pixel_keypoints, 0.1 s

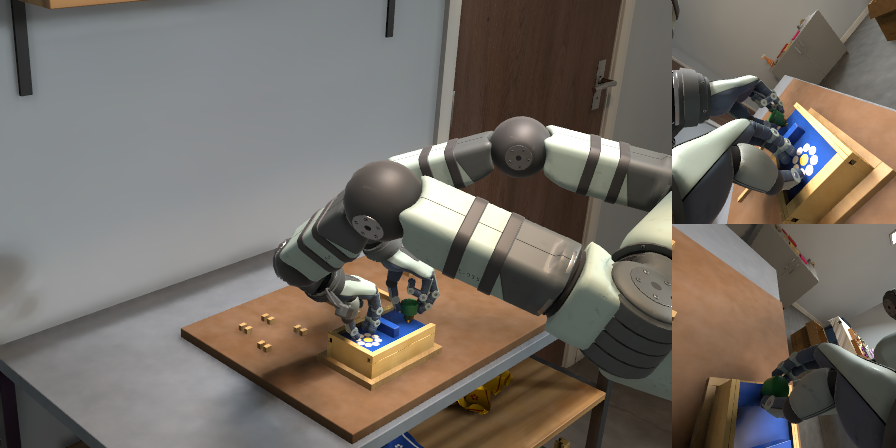R 121 132 1471, -2 92 39, 99 -3 13, 22, tips 13 20 105, 20 54 106, 5 55 106, -8 36 47. L 42 165 1414, 11 85 51, -70 43 -57, 15, tips 12 -25 105, 20 -53 105, 6 -52 105, -8 -34 55. Base. Camera 771, 4 -92 -38

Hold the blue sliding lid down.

R577518500564620501581618500t501515496i499493498m501492497r500500500 L518560500517664499534646501t499501500i500500500m500500500r500500500 B500500500
